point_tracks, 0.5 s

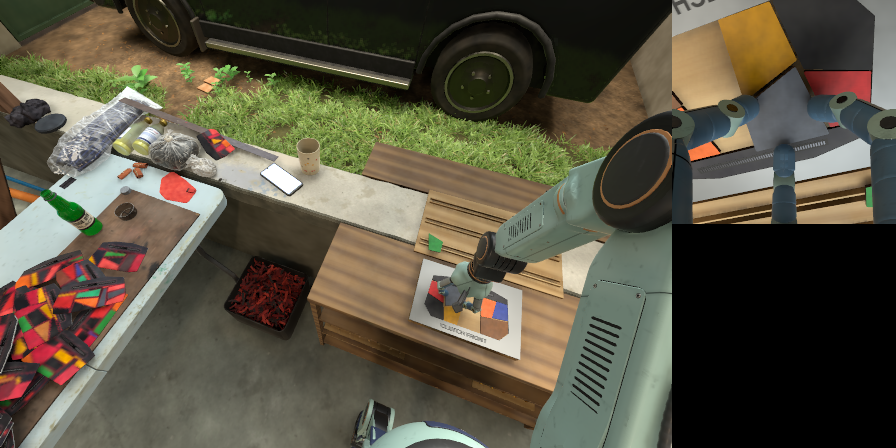R 329 190 785, 0 53 85, -37 -79 49, 41, tips 0 -29 146, 24 13 146, -25 14 146. Base. Camera 808, 0 -54 -84
0: (473.6, 276.2, 0.683)
1: (462.3, 303.0, 0.770)
2: (449.4, 282.7, 0.800)
3: (0.000, -0.029, 0.146)
4: (0.024, 0.013, 0.146)
5: (-0.025, 0.014, 0.146)
base: (0.000, 0.000, 0.000)

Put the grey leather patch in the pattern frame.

0: (472.3, 276.6, 0.686)
1: (459.5, 300.8, 0.776)
2: (449.9, 285.4, 0.799)
3: (0.000, -0.027, 0.145)
4: (0.021, 0.012, 0.145)
5: (-0.021, 0.012, 0.145)
